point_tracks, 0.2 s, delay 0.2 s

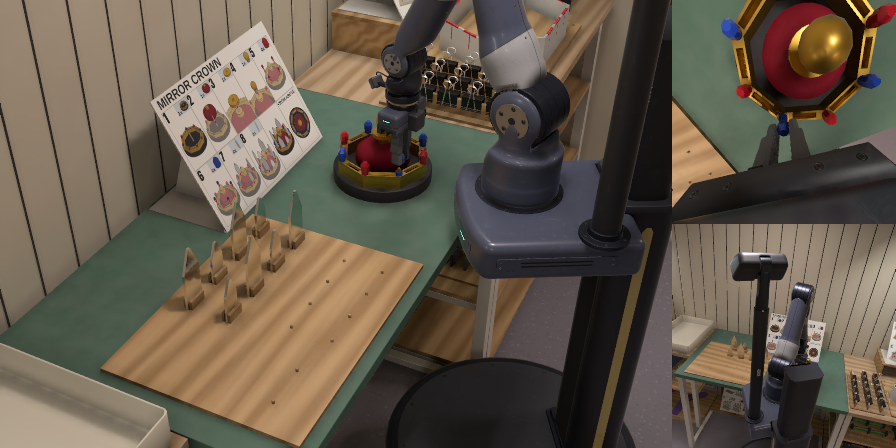R 132 -139 1923, 1 81 59, 59 -48 65, 17. Base. Camera 1119, -1 -81 -59
0: (400.8, 103.9, 1.853)
1: (394.1, 159.4, 1.912)
2: (403.9, 151.7, 1.935)
base: (0.000, 0.000, 0.000)

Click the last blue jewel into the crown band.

0: (401.1, 106.9, 1.856)
1: (396.5, 160.4, 1.920)
2: (401.9, 156.2, 1.933)
